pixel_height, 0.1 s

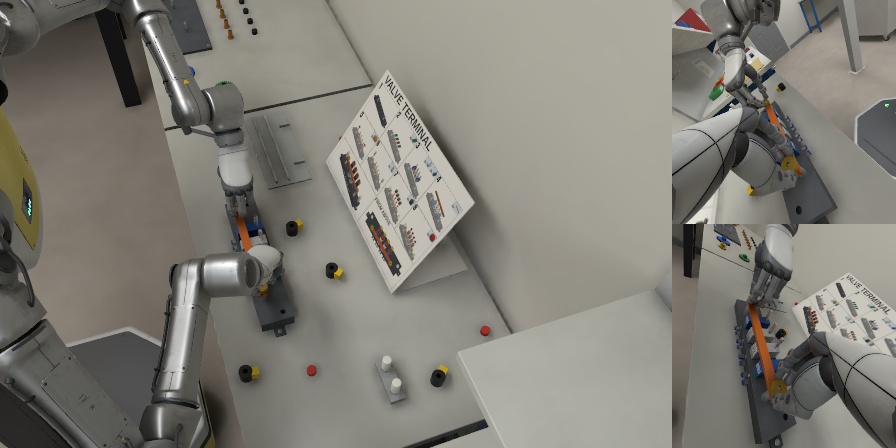R -132 1128 681, 0 100 0, 40 0 92, 19, tips 16 32 134, 26 67 136, 7 68 136, -11 43 71. L -203 1127 888, 0 100 0, -29 0 96, 21, tips 15 -30 134, 26 -67 136, 7 -68 135, -11 -43 71. Base. Camera 1221, 2 80 60, 100 -2 0

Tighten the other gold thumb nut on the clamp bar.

R260283093500500500481t504535486i497482493m499484492r500500498 L235204094500500500479t503470489i498514494m499516493r500500497 B500500500
